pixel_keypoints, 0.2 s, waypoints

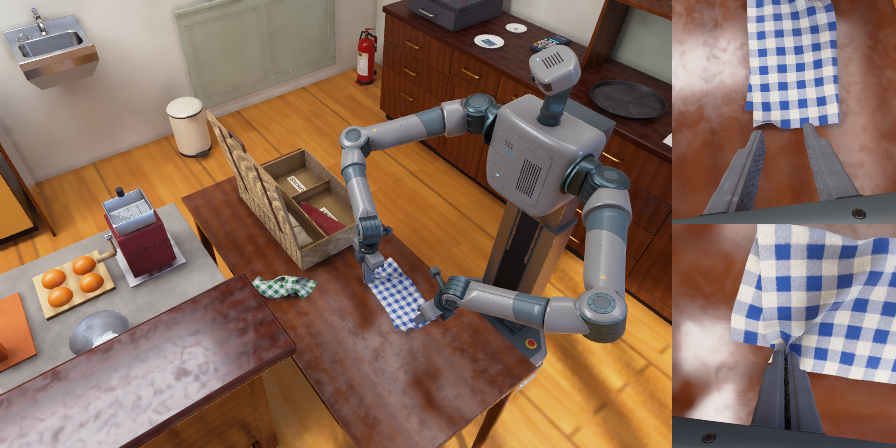R 111 195 1752, 1 70 72, 48 62 -62, 2. L 275 290 1543, -19 42 89, 85 -39 36, 43. Base. Camera 1403, -1 -70 -71

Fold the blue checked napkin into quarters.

R531548502527576503532585500 L588621520585638513573649516 B500500500
